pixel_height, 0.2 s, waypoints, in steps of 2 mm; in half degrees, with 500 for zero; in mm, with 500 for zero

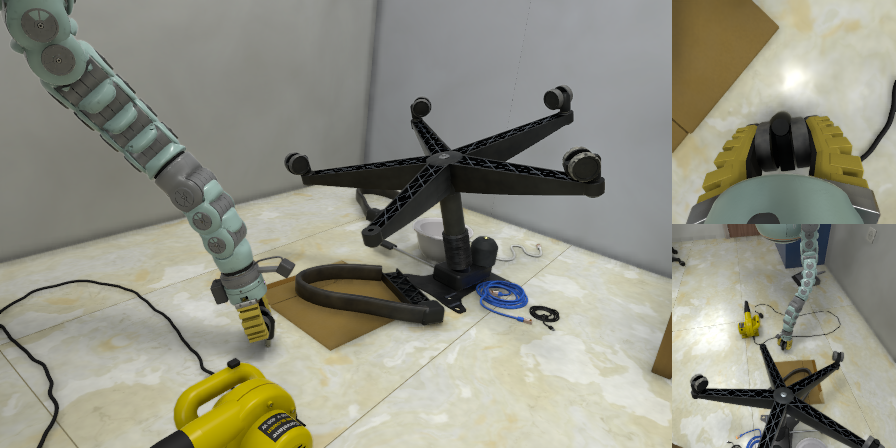R -108 505 791, 33 94 2, 6 0 -100, 42. Camera 552, 2 35 94, 100 -6 0

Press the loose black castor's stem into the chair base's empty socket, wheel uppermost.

R263309039495485501490
